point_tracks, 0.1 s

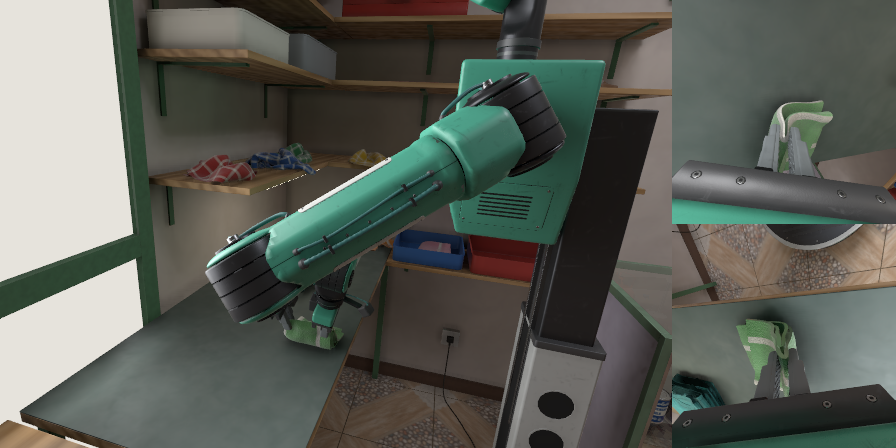R -26 266 937, -10 77 64, -29 59 -75, 10. L -123 254 964, 20 81 55, 27 -58 77, 11. Base. Camera 1387, 5 -96 -28
0: (328.9, 298.3, 0.861)
1: (326.5, 323.9, 0.949)
2: (322.9, 333.5, 0.926)
10: (274.3, 288.0, 0.899)
11: (289.9, 316.5, 0.976)
12: (285.5, 325.9, 0.952)
base: (0.000, 0.000, 0.000)

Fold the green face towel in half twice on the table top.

0: (325.3, 311.0, 0.846)
1: (323.7, 334.9, 0.935)
2: (320.3, 344.2, 0.915)
10: (270.2, 300.1, 0.884)
11: (286.6, 327.3, 0.963)
12: (282.6, 336.4, 0.942)
